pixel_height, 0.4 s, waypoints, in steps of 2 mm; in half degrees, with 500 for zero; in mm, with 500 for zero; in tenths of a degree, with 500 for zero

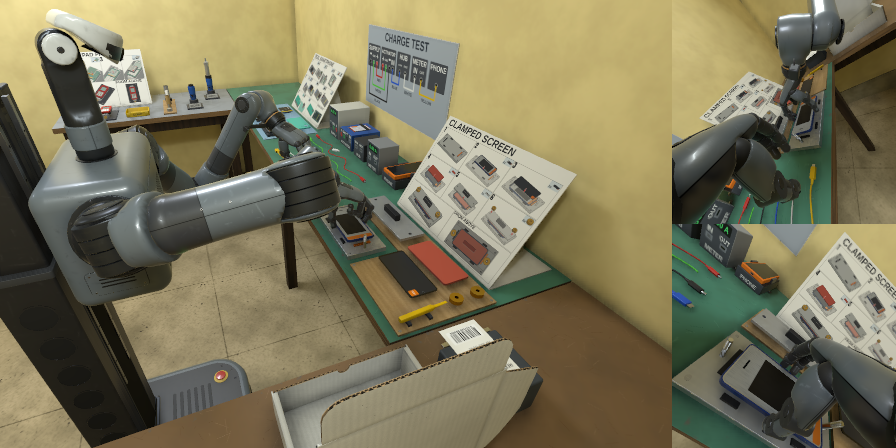R 35 560 876, 3 100 -1, 93 -2 36, 72, tips 17 3 123, 28 91 125, 6 92 124, -14 42 56. L -110 478 1047, 22 97 -6, -81 21 54, 40, tips 17 -18 123, 26 -75 125, 6 -75 124, -13 -41 67. Base. Camera 1398, 0 55 84, 100 0 0

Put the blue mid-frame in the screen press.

R348220417500500500485t501509500i499494500m500496500r500500500 L298166460500500500501t500500500i500500500m500500500r500500501 B500500500
